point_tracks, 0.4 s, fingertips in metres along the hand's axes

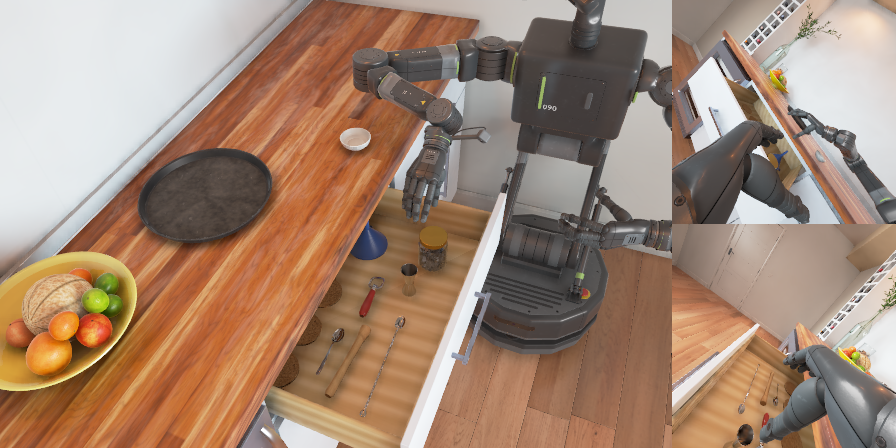R 215 -35 1362, -5 92 39, -42 34 -84, 95, tips 15 -8 124, 21 101 126, 4 103 126, -12 103 122, -27 98 106. L 550 -37 1300, -57 -55 61, 82 -46 35, 96, tips 15 12 123, 21 -106 124, 4 -106 125, -13 -107 122, -28 -104 102. Camera 1254, -9 -69 -71
0: (433.3, 158.4, 1.315)
1: (434.0, 200.4, 1.411)
2: (419.7, 215.9, 1.314)
3 thumb: (0.015, -0.008, 0.124)
4 index: (0.021, 0.101, 0.126)
5 middle: (0.004, 0.103, 0.126)
6 ring: (-0.012, 0.103, 0.122)
7 little: (-0.027, 0.098, 0.106)
10: (629.6, 237.0, 1.227)
11: (599.5, 194.9, 1.320)
12: (564.6, 218.1, 1.279)
13 thumb: (0.015, 0.012, 0.123)
14 index: (0.021, -0.106, 0.124)
15 middle: (0.004, -0.106, 0.125)
16 ring: (-0.013, -0.107, 0.122)
17 little: (-0.028, -0.104, 0.102)

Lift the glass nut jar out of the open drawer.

0: (438.5, 167.4, 1.346)
1: (451.7, 197.3, 1.450)
2: (422.5, 220.1, 1.392)
4 index: (0.021, 0.102, 0.126)
6 ring: (-0.012, 0.102, 0.122)
7 little: (-0.028, 0.101, 0.104)
10: (629.7, 237.1, 1.226)
11: (599.6, 195.0, 1.319)
12: (564.7, 218.2, 1.279)
